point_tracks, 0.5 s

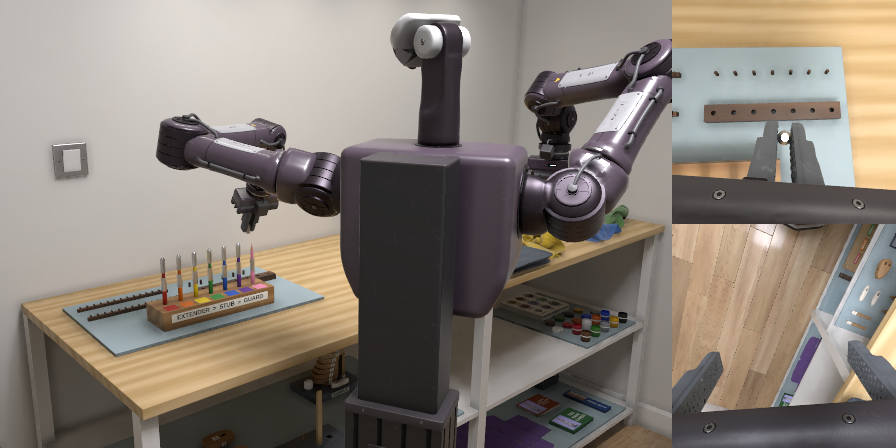R 485 -31 1540, 0 97 24, -92 -10 38, 110. L -229 6 1764, -29 71 64, 84 -13 53, 10. Base. Camera 621, 0 -97 -24
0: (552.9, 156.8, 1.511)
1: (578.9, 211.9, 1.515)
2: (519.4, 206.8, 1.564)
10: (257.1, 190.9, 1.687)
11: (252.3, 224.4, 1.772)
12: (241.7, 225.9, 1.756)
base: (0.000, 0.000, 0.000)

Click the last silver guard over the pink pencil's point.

0: (552.9, 156.7, 1.511)
1: (579.0, 211.9, 1.515)
2: (519.4, 206.8, 1.564)
10: (261.1, 196.3, 1.622)
11: (253.8, 231.2, 1.703)
12: (246.5, 232.3, 1.692)
